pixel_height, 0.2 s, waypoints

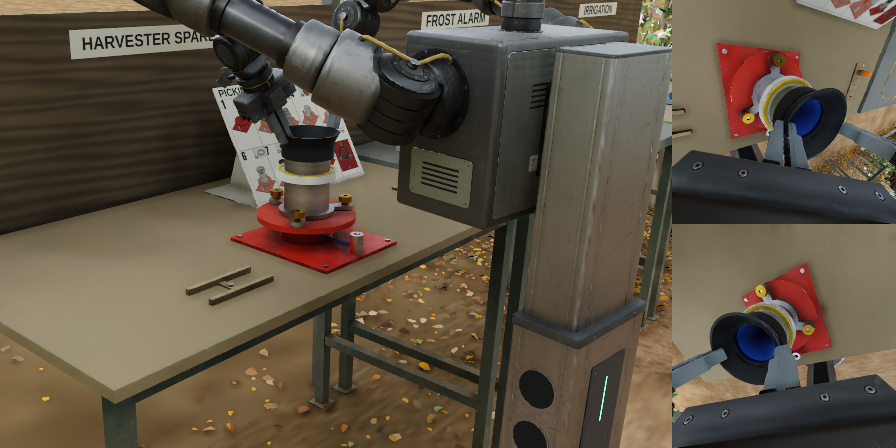R 6 319 1571, -19 97 -17, 74 26 62, 0. L -91 332 1490, 38 87 32, 66 -50 56, 4. Base. Camera 565, 1 33 95, 100 -3 0

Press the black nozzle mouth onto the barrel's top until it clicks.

R333123242500500500502 L283136229500500500498 B500500500
